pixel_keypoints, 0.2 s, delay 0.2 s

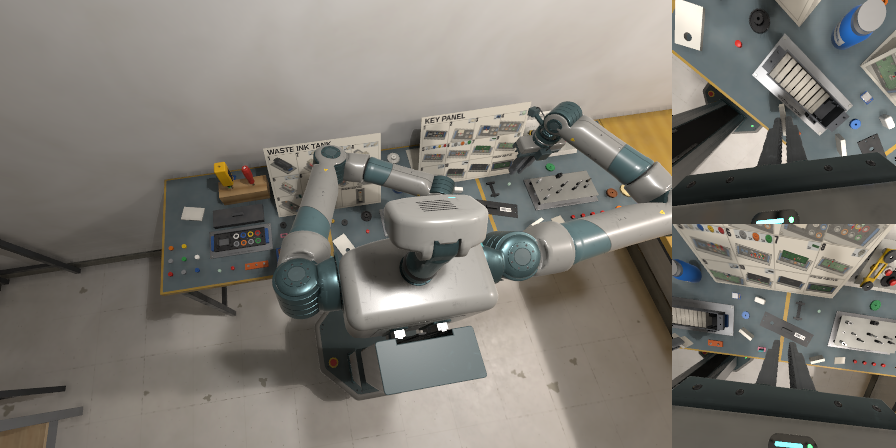R 612 -185 1157, 0 38 92, 99 -15 6, 16. L 310 0 1241, 1 38 92, 50 -80 33, 8. Base. Camera 1265, -1 -38 -92

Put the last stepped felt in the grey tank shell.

R696387500 L597462515591482511587485516 B500500500
